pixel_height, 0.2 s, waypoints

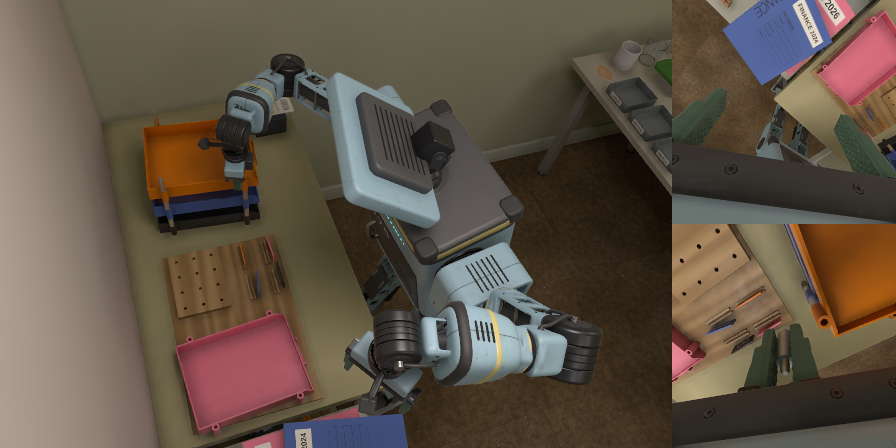R -158 1345 1011, 0 100 -1, 1 1 100, 14. L 158 1043 354, -1 100 0, -78 -1 62, 110. Base. Camera 1611, 7 83 55, 100 -8 0

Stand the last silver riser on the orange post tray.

R240167287500500500486 L376384569 B500500500
